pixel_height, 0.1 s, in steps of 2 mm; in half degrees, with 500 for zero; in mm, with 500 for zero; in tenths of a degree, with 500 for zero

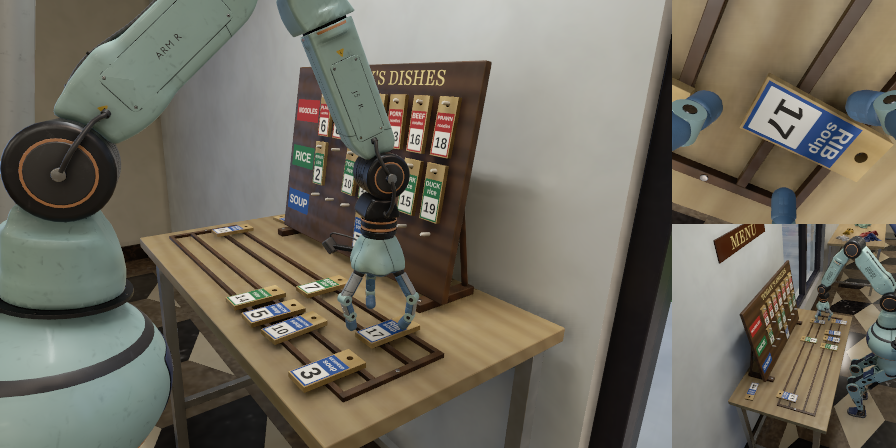R 72 391 740, 0 100 0, 83 0 56, 84, tips 0 -50 146, 43 25 146, -43 25 146. Base. Camera 1201, 0 29 96, 100 -1 0

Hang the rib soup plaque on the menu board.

R374314405500500500499t500503500i497498500m502499500
